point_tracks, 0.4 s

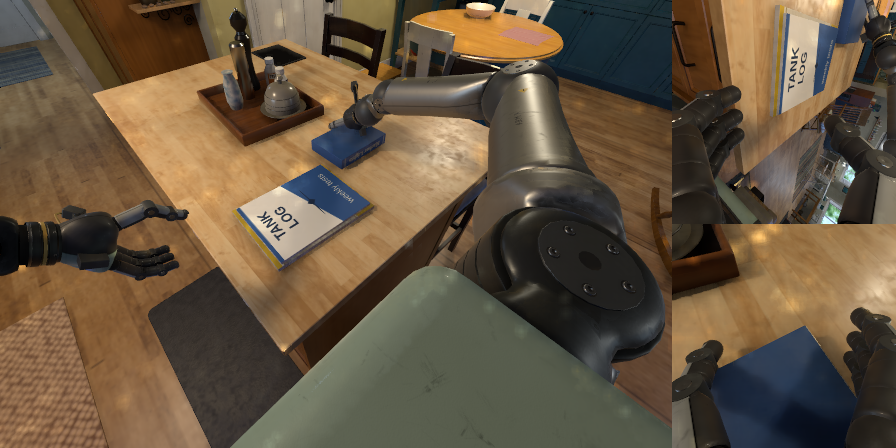R 51 -352 928, -15 -25 96, 95 -29 8, 121, tips 0 -70 145, 23 68 147, 0 68 147, -23 68 147. L -300 24 495, 59 -2 81, 46 -81 -35, 79, tips 0 49 145, 23 -48 147, 0 -47 146, -23 -48 147. Camera 541, 0 -63 -78
0: (358.4, 115.2, 0.813)
1: (330.4, 125.2, 0.922)
2: (369.5, 114.3, 0.933)
3: (0.000, -0.070, 0.145)
4: (0.023, 0.068, 0.147)
5: (0.000, 0.068, 0.147)
6: (-0.023, 0.068, 0.147)
10: (81.4, 240.8, 0.397)
11: (176.9, 213.7, 0.477)
12: (163.4, 257.0, 0.512)
13: (0.000, 0.049, 0.145)
14: (0.023, -0.048, 0.147)
15: (0.000, -0.047, 0.146)
16: (-0.023, -0.048, 0.147)

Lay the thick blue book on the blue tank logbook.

0: (369.6, 120.6, 0.796)
1: (339.9, 130.5, 0.906)
2: (379.3, 118.9, 0.916)
3: (0.000, -0.069, 0.145)
10: (81.4, 240.7, 0.397)
11: (177.1, 213.5, 0.477)
12: (163.3, 257.1, 0.512)
13: (0.000, 0.050, 0.145)
15: (0.000, -0.048, 0.146)
